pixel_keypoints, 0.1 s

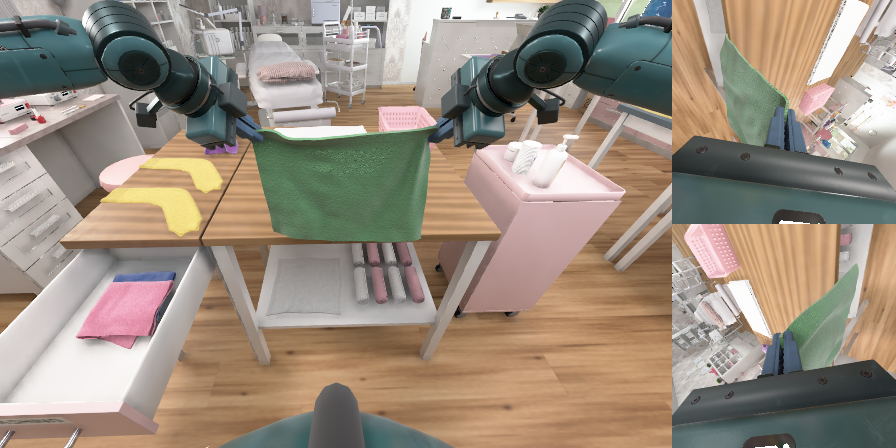R 179 -159 474, -22 10 97, 0 99 -11, 3. L -143 -159 469, 33 10 94, -1 -99 11, 3. Base. Head 0 40. Camera 1279, 0 -77 -64

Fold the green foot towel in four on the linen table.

R651309501599359500600374502 L363310502418358501418373502
